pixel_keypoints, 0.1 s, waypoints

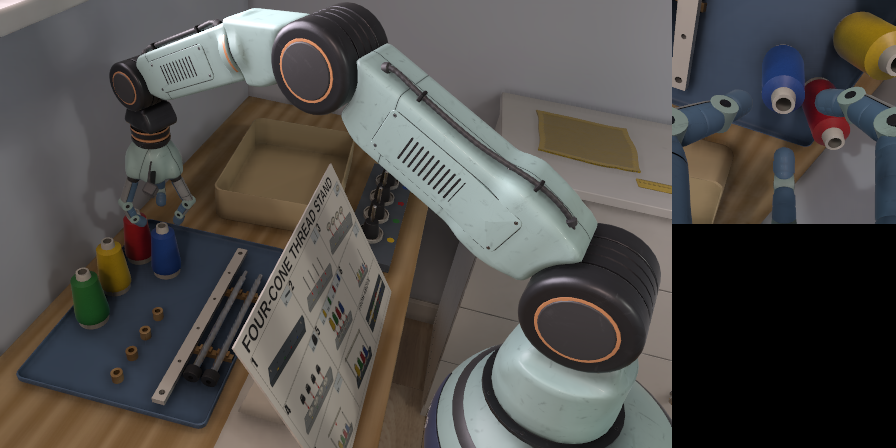R -314 -22 960, -12 76 64, -94 -29 18, 53, tips 0 -34 146, 30 17 147, -30 18 146. Base. Camera 751, 10 -78 -61

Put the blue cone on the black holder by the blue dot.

R318396501342488502308473501t500500500i500500500m500500500 B499500500
